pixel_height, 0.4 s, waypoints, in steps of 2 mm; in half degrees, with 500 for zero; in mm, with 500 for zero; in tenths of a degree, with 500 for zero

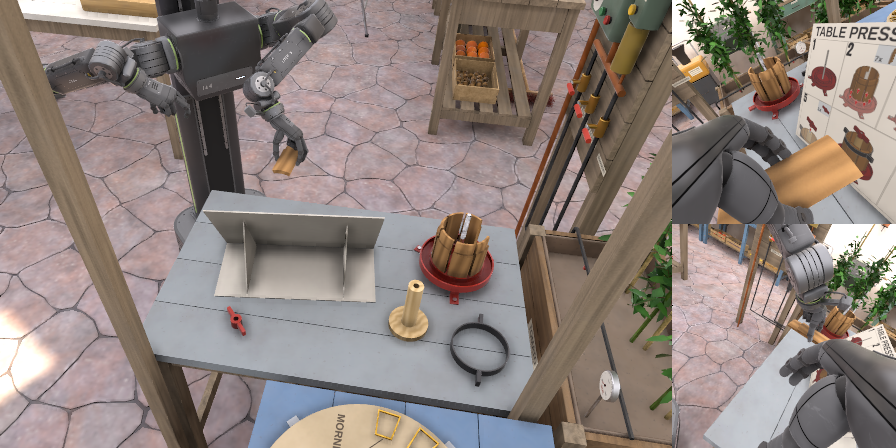R -408 738 1180, 2 96 29, 100 0 -7, 69, tips 12 -2 105, 20 80 105, 5 80 105, -9 33 55, -18 33 50. L -102 844 1127, -8 95 -31, -97 -1 23, 44, tips 12 -11 105, 19 -69 106, 5 -67 105, -9 -35 48, -18 -35 43. Base. Camera 1837, 2 69 72, 100 -3 0

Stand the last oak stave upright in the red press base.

R169111549500500500501t500501500i500500500m500500500r500500500l500500500 L286158497500500500486t501482497i499511499m500511498r500500500l500500500 B567587493
